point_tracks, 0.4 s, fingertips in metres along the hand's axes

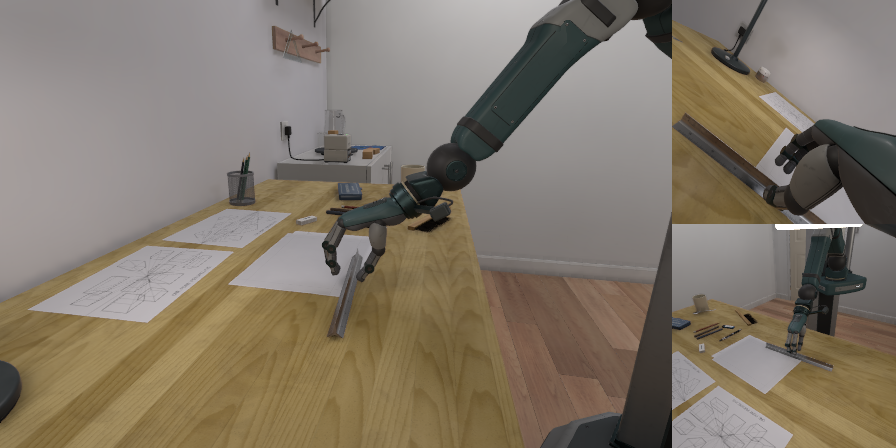R 22 78 681, -25 95 22, -96 -27 8, 28, tips 15 25 124, 21 68 125, 4 69 125. Camera 309, -1 -96 -29
0: (366.5, 201.0, 0.656)
1: (361.6, 273.0, 0.680)
2: (334.1, 265.1, 0.683)
3 thumb: (0.015, 0.025, 0.124)
4 index: (0.021, 0.068, 0.125)
5 middle: (0.004, 0.069, 0.125)

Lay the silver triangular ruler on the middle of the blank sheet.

0: (366.2, 211.6, 0.661)
1: (361.7, 282.6, 0.685)
2: (334.1, 274.7, 0.689)
3 thumb: (0.016, 0.024, 0.124)
4 index: (0.022, 0.068, 0.125)
